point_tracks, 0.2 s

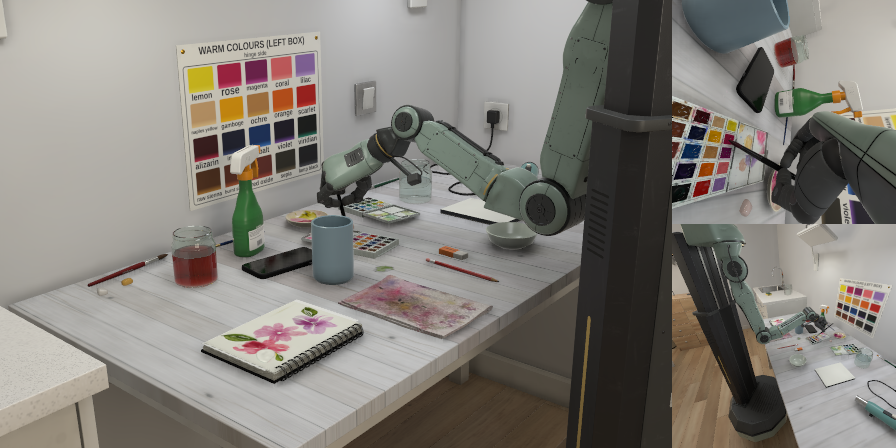R 6 -44 1686, -16 56 81, -96 11 -26, 0, tips 22 43 128, 25 64 131, 8 53 82, -14 49 73. Base. Camera 557, -2 -95 -31
0: (347.0, 169.4, 1.589)
1: (342.0, 202.5, 1.689)
2: (333.4, 203.4, 1.684)
3: (0.022, 0.043, 0.128)
4: (0.025, 0.064, 0.131)
5: (0.008, 0.053, 0.082)
6: (-0.014, 0.049, 0.073)
base: (0.000, 0.000, 0.000)

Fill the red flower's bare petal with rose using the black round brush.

0: (347.1, 169.6, 1.588)
1: (342.2, 202.7, 1.688)
2: (333.5, 203.6, 1.682)
3: (0.022, 0.045, 0.128)
4: (0.025, 0.062, 0.130)
